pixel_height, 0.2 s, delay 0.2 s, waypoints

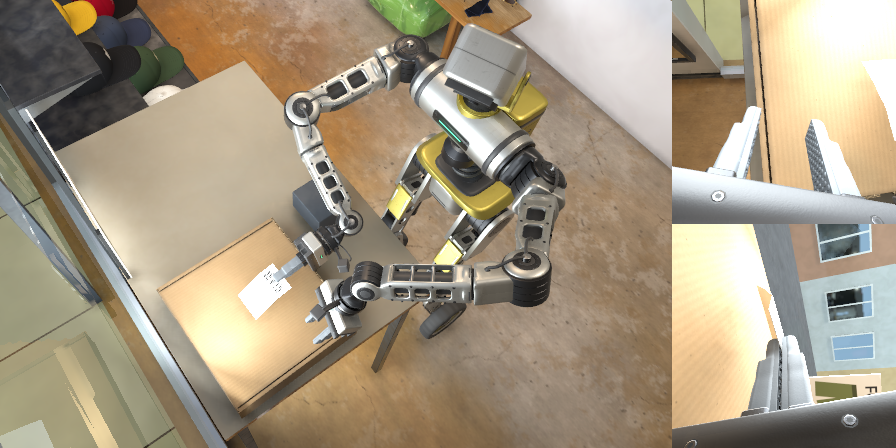R -68 1249 529, -78 21 -59, -16 -98 -13, 0. L 18 1199 389, -46 87 -18, -36 0 93, 39. Base. Camera 1403, 5 88 47, 100 -5 0

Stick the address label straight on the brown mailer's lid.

R270281154504500495504 L314328204501498500501 B500500500
